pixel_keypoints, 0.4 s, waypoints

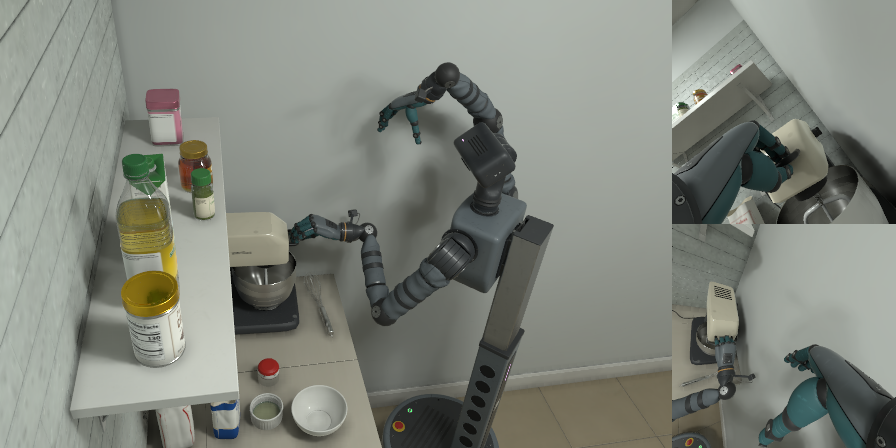R 176 -250 1667, -5 80 59, -83 -37 43, 96, tips 15 -12 123, 21 106 124, 4 106 125, -13 107 122, -28 104 102. L -125 37 1854, -86 45 24, 50 65 57, 0, tips 14 -41 124, 21 -58 127, 5 -54 125, -13 -55 123, -30 -59 110. Camera 1422, 6 -80 -59

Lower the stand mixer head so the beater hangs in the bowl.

R567304500 L495488501464518504460509501t500505500i500496498m500495498r500494499l501496499
